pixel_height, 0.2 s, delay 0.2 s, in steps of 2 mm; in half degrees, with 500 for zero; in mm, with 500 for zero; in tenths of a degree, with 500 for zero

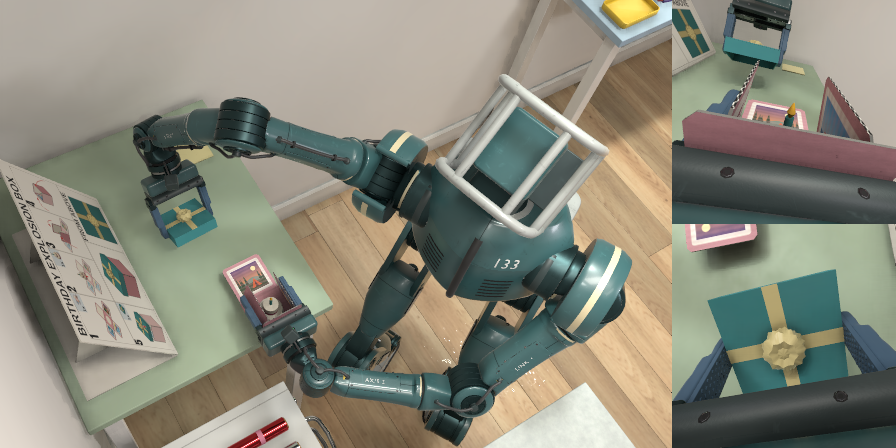R -192 1417 816, 30 83 -47, -82 -3 -57, 95. L -19 1410 652, -52 0 85, 85 0 52, 78. Base. Camera 2285, 8 86 50, 100 -9 0

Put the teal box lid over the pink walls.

R221240435475504482494 L259284441500500500495 B500500500
